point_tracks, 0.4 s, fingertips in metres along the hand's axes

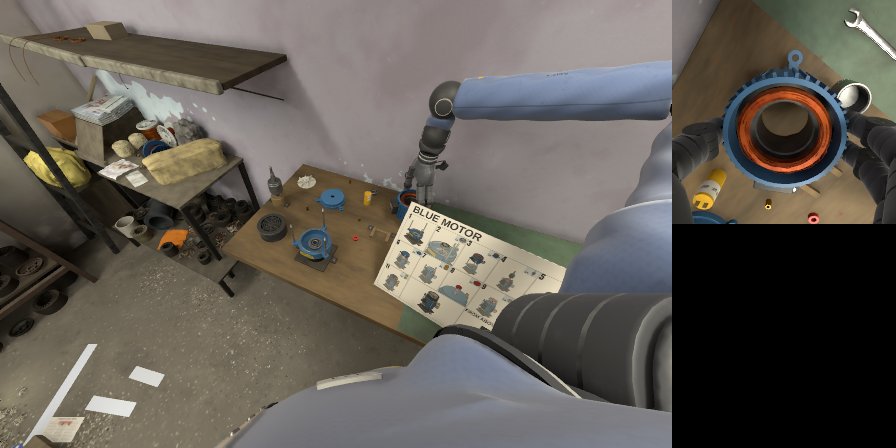R 292 -93 872, 0 64 77, 15 76 -64, 105, tips 0 -65 177, 15 63 178, -15 63 178. Base. Head -20 49. Camera 711, -1 -65 -76
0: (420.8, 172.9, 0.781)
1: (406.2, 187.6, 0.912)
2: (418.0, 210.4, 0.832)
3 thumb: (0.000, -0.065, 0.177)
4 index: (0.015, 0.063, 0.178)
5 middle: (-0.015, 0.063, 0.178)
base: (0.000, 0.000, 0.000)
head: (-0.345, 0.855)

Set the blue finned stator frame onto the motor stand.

0: (406.3, 161.3, 0.709)
1: (390.4, 181.1, 0.834)
2: (406.7, 201.1, 0.766)
3 thumb: (0.000, -0.015, 0.168)
4 index: (0.015, 0.022, 0.173)
5 middle: (-0.015, 0.022, 0.173)
head: (-0.343, 0.853)
